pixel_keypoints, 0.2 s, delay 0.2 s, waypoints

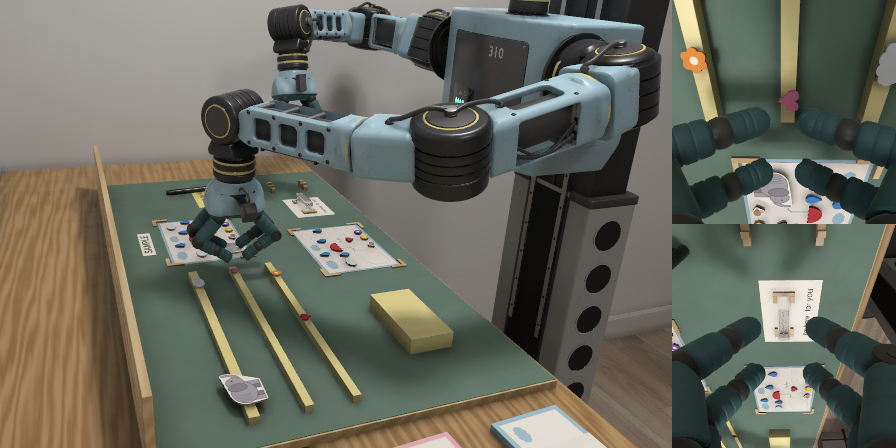R -76 -163 1248, 5 99 14, 93 -10 37, 28, tips 19 -22 131, 19 22 131, -19 22 131, -19 -22 131. L -153 52 962, -7 90 43, -93 10 -36, 14, tips 19 15 109, 19 -15 109, -19 -14 109, -19 15 109. Base. Camera 451, 5 -93 -37

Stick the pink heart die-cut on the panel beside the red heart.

R457281500t500500500i500501501m500500500r500500500 L398443501385555499410551501t500500500i500500500m500500500r500500500 B500500500
